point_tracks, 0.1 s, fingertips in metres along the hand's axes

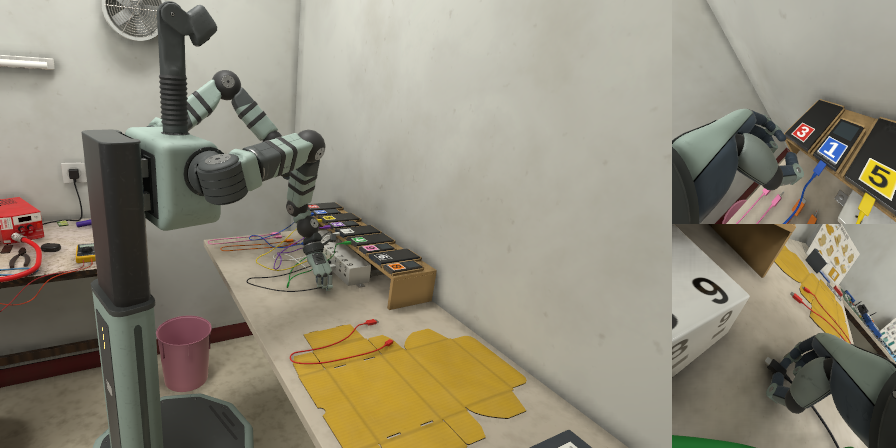R -33 201 1356, 3 93 37, 38 33 -86, 3, tips 15 27 90, 16 48 92, 6 37 54, -8 35 48. L -123 -124 1657, 43 83 36, 12 34 -93, 11, tips 14 -23 90, 15 -56 92, 5 -36 62, -8 -34 55. Base. Camera 647, 8 -94 -33
0: (322.6, 253.1, 1.312)
1: (322.9, 286.6, 1.366)
2: (325.6, 289.9, 1.347)
3 thumb: (0.015, 0.027, 0.090)
4 index: (0.016, 0.048, 0.092)
5 middle: (0.006, 0.037, 0.054)
6 ring: (-0.008, 0.035, 0.048)
10: (287.7, 162.1, 1.614)
11: (302.6, 191.2, 1.643)
12: (302.2, 189.0, 1.672)
13 thumb: (0.014, -0.023, 0.090)
14 index: (0.015, -0.056, 0.092)
15 middle: (0.005, -0.036, 0.062)
16 ring: (-0.008, -0.034, 0.055)
base: (0.000, 0.000, 0.000)

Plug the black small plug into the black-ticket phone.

0: (326.1, 244.9, 1.300)
1: (326.0, 279.3, 1.352)
2: (328.5, 282.2, 1.335)
3 thumb: (0.016, 0.037, 0.086)
4 index: (0.018, 0.039, 0.087)
5 middle: (0.006, 0.038, 0.054)
6 ring: (-0.008, 0.036, 0.047)
10: (287.6, 162.0, 1.614)
11: (302.6, 191.2, 1.642)
12: (302.2, 188.9, 1.671)
15 middle: (0.005, -0.037, 0.063)
